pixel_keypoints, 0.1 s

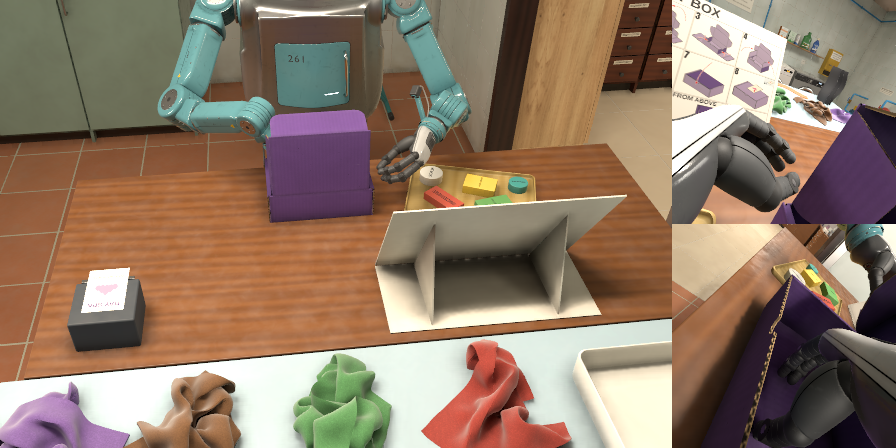R -71 -88 1698, 1 78 63, 99 7 -10, 56, tips 15 12 125, 21 82 126, 4 83 125. L 102 -122 1564, -88 46 12, -21 -59 78, 12, tips 15 -38 121, 22 -64 124, 4 -66 124. Base. Camera 1866, 0 -77 -63

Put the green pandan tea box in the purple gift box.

R468388505457448505482451506t499508499i500500501m500503501 L611373504560402512567423500t500514503i500492501m500494501 B500500500
